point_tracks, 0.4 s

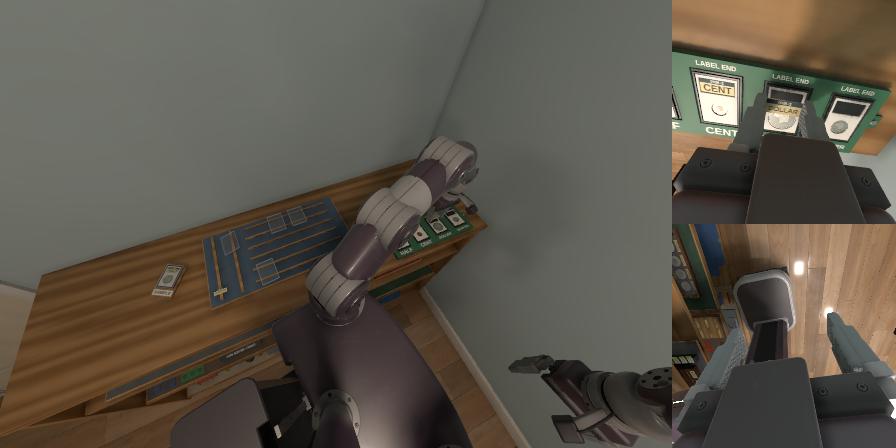R 399 329 434, 0 55 83, 52 71 -47, 94. L 376 -33 849, 0 55 84, 92 -33 21, 40. Base. Head 59 56. Camera 737, 0 -55 -83
0: (602.4, 398.9, 0.334)
1: (514.5, 363.0, 0.461)
2: (570.9, 426.2, 0.407)
10: (447.5, 193.4, 0.748)
11: (440.7, 211.7, 0.855)
12: (427.7, 216.7, 0.843)
base: (0.000, 0.000, 0.000)
head: (1.025, 0.983)

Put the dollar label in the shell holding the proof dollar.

0: (603.5, 395.7, 0.338)
1: (515.8, 361.2, 0.465)
2: (571.9, 423.6, 0.411)
10: (448.4, 193.5, 0.754)
11: (441.1, 211.9, 0.860)
12: (428.7, 216.7, 0.847)
head: (1.023, 0.983)
